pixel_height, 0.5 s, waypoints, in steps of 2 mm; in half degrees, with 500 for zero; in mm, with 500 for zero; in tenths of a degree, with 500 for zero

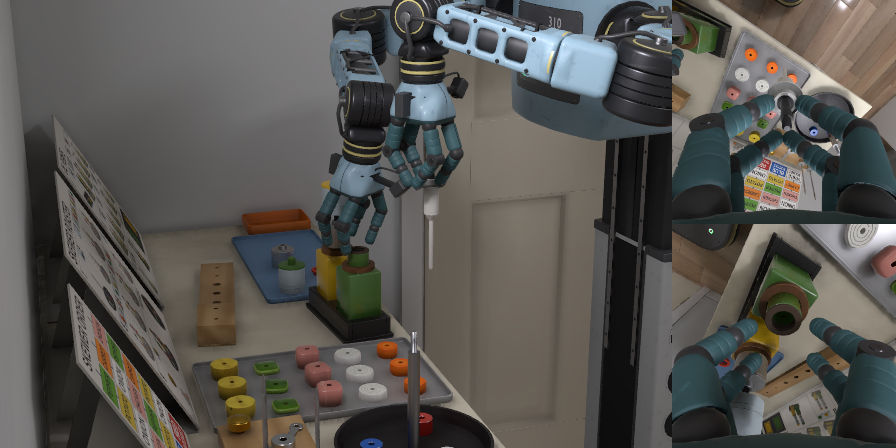R 11 545 1668, -15 98 12, -63 0 -78, 44, tips 19 -30 131, 19 30 131, -19 30 131, -19 -30 131. L 110 399 1476, 0 100 0, 72 0 -69, 16, tips 18 17 130, 19 -15 130, -19 -8 128, -19 7 128. Base. Camera 1521, -1 30 95, 100 2 0

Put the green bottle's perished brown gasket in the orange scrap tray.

R349242483500500500501t501500500i500500500m500500500r500500500 L421177561500500500485t500496499i500506498m500501500r500500500
